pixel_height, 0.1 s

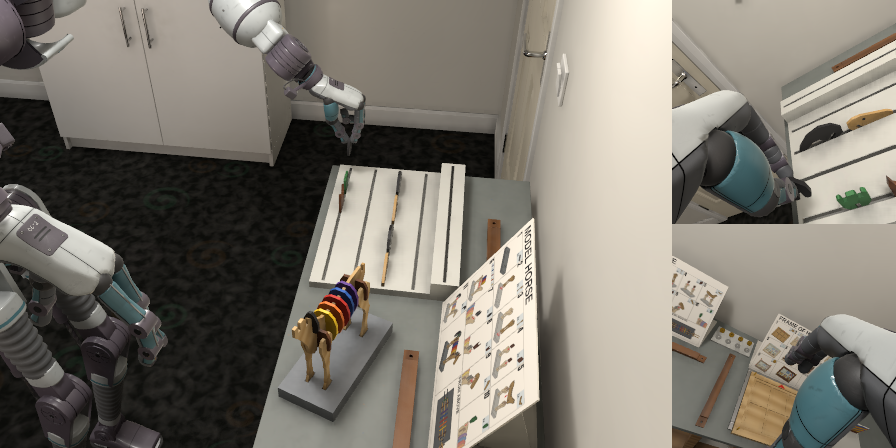R -279 619 551, 1 100 0, 95 -1 -30, 119, tips 21 -14 152, 30 130 154, 6 130 155. L 15 1030 1538, 11 99 0, -99 11 -1, 0, tips 21 -48 153, 25 -68 155, 9 -54 83. Base. Camera 1152, -1 65 76, 100 2 0

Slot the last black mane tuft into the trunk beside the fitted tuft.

R095326533t500500500i500500500m500500500 L347122181498516500500t502486496i502513495m500499497 B500500500
